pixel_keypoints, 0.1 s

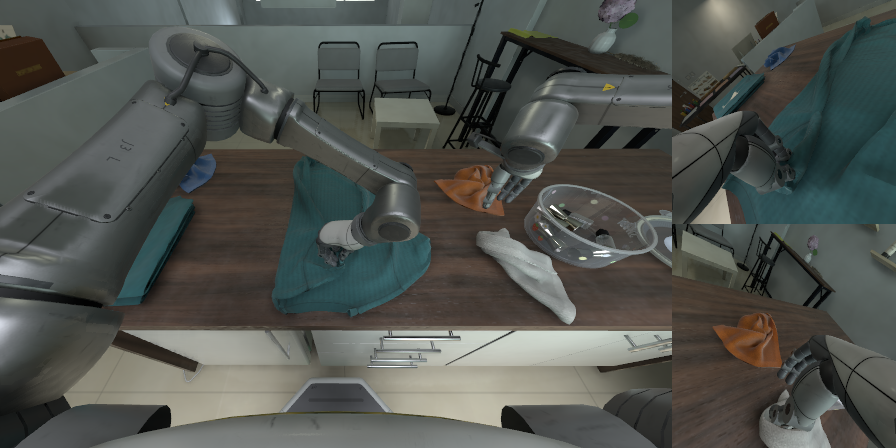R 396 -66 566, 0 66 75, 79 -46 41, 40, tips 14 23 134, 25 78 135, 6 79 135, -11 79 131. L 5 77 563, 0 66 75, 93 27 -24, 0, tips 17 -41 134, 26 -54 136, 6 -54 135, -11 -51 131. Base. Head 0 49. Camera 1377, 0 -66 -75

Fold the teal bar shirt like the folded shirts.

R684397499647468497661452502t500500500m500500500r500500500 L490487464496539470488535470t505459478i492524487m499513493r500500500 B500500500 E500500
